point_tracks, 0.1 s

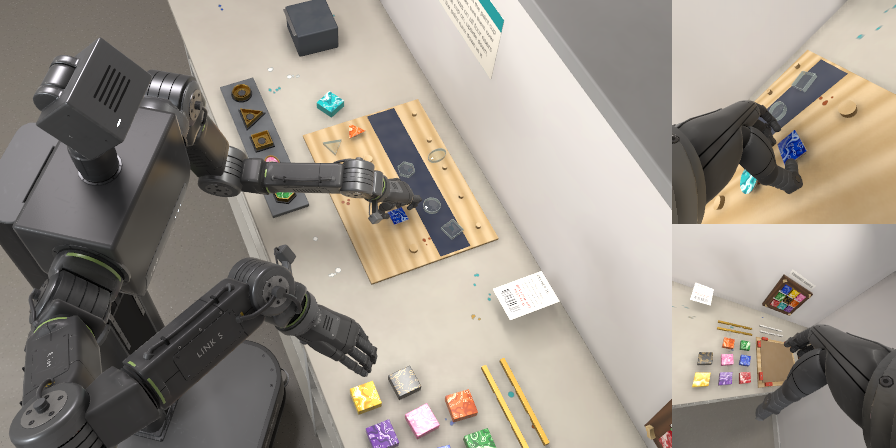R 2 182 1159, 1 52 85, 97 20 -14, 81, tips 13 -10 103, 18 89 104, 3 90 105, -11 90 102, -24 88 86. L 141 -23 1776, 1 53 85, -92 34 -19, 28, tips 13 -11 91, 13 -68 91, 6 -37 62, -8 -34 56, -18 -33 50. Base. Camera 1531, -2 -52 -85
0: (335.3, 311.0, 1.056)
1: (303.6, 338.4, 1.166)
2: (369.7, 353.4, 1.152)
3: (0.013, -0.010, 0.103)
4: (0.018, 0.089, 0.104)
5: (0.003, 0.090, 0.105)
6: (-0.011, 0.090, 0.102)
7: (-0.024, 0.088, 0.086)
10: (400.0, 182.7, 1.674)
11: (387.4, 216.5, 1.771)
12: (406.6, 209.4, 1.780)
13: (0.013, -0.011, 0.091)
14: (0.013, -0.068, 0.091)
15: (0.006, -0.037, 0.062)
16: (-0.008, -0.034, 0.056)
17: (-0.018, -0.033, 0.050)
base: (0.000, 0.000, 0.000)

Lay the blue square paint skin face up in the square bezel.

0: (335.3, 311.0, 1.057)
1: (303.6, 338.3, 1.166)
2: (369.6, 353.4, 1.152)
10: (400.1, 183.1, 1.675)
11: (387.7, 216.8, 1.772)
12: (406.7, 209.8, 1.782)
13: (0.013, -0.012, 0.090)
17: (-0.017, -0.033, 0.050)
